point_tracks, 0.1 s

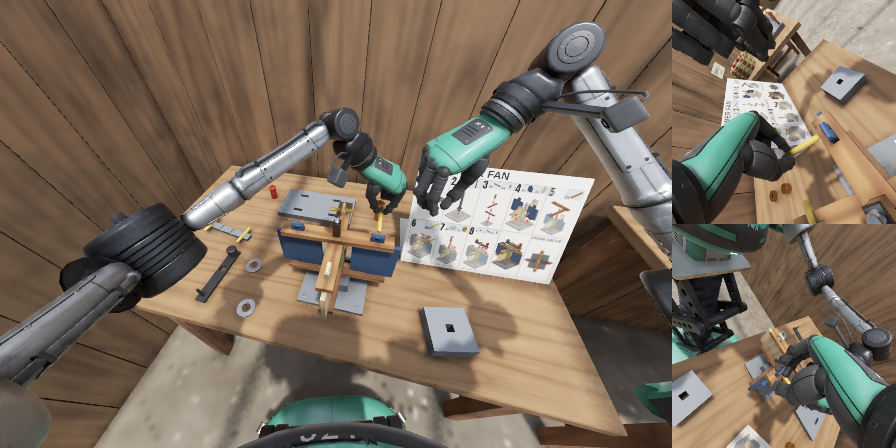R 176 -33 382, 0 69 73, -96 20 -20, 11, tips 15 34 124, 24 60 125, 7 60 125, -10 40 66, -21 39 60. L 109 -34 525, 3 57 82, -98 -13 13, 0, tips 16 -35 124, 16 -55 126, 7 -45 62, -10 -43 55, -22 -42 50. Base. Head -3 41. Camera 590, 1 -69 -73
0: (468.8, 135.2, 0.295)
1: (445.9, 201.9, 0.385)
2: (430.0, 205.3, 0.379)
3: (0.015, 0.034, 0.124)
4: (0.024, 0.060, 0.125)
5: (0.007, 0.060, 0.125)
6: (-0.010, 0.040, 0.066)
7: (-0.021, 0.039, 0.060)
10: (390.0, 169.2, 0.427)
11: (377.1, 207.9, 0.527)
12: (385.8, 209.0, 0.524)
13: (0.016, -0.035, 0.124)
14: (0.016, -0.055, 0.126)
15: (0.007, -0.045, 0.062)
16: (-0.010, -0.043, 0.055)
17: (-0.022, -0.042, 0.050)
base: (0.000, 0.000, 0.000)
head: (-0.059, 0.724)

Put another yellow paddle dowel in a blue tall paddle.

0: (468.6, 135.2, 0.295)
1: (445.8, 201.9, 0.385)
2: (429.8, 205.3, 0.379)
3: (0.015, 0.033, 0.124)
7: (-0.021, 0.038, 0.060)
10: (389.1, 171.8, 0.427)
11: (376.3, 210.0, 0.527)
12: (385.0, 211.1, 0.524)
13: (0.017, -0.044, 0.122)
14: (0.018, -0.045, 0.123)
16: (-0.010, -0.043, 0.056)
